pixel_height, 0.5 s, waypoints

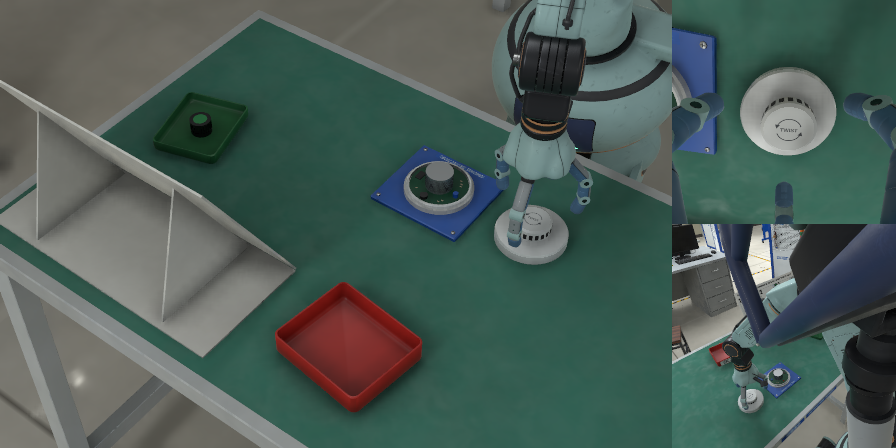R 244 1114 1100, 0 100 0, 54 0 -84, 110, tips 0 -63 147, 54 31 146, -55 32 146. Base. Camera 1172, -2 72 69, 100 3 0

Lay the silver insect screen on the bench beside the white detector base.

R475170079500500500460t500513500i479488500m522487500 B500500500
